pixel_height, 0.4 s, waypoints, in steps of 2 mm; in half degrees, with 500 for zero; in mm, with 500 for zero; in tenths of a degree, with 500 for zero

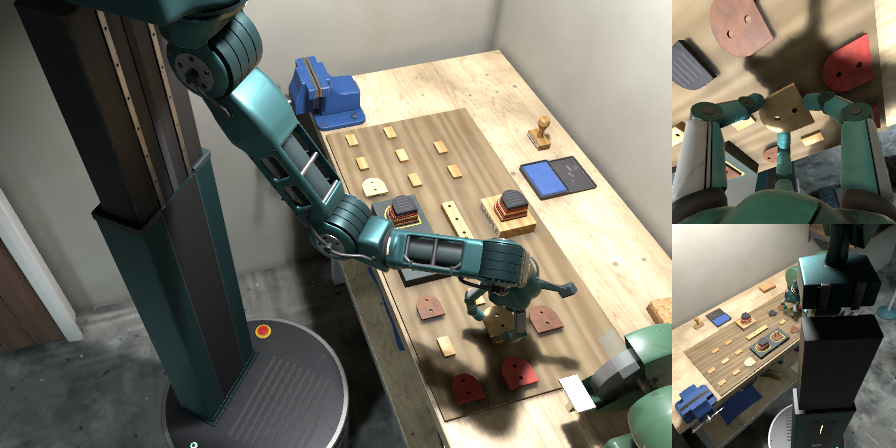R 287 961 614, 0 100 0, -70 0 -71, 52, tips 0 -35 152, 29 17 151, -30 17 152. Base. Camera 1870, -1 75 66, 100 1 0

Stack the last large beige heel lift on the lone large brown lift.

R474278476500499500486t500526489i469482484m533481483 B500500500
